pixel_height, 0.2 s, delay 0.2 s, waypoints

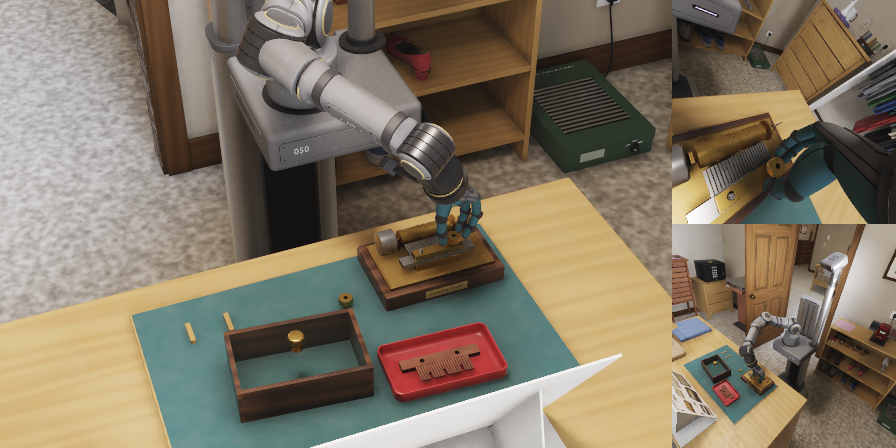R 143 1123 1293, -12 99 -11, 74 16 65, 29, tips 12 19 104, 20 60 105, 6 61 106. Base. Camera 1221, -2 65 76, 100 3 0

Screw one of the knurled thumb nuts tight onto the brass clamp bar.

R452234095501422500501t500499500m500500500 B500500500
